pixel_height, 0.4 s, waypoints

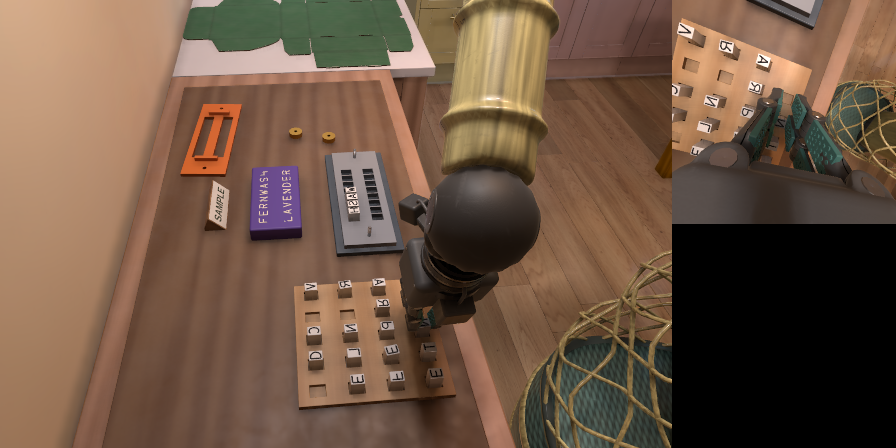R 108 504 377, -4 94 33, 99 0 14, 15. Camera 555, 1 70 71, 100 -1 0

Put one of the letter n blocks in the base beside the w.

R424287081500500500495
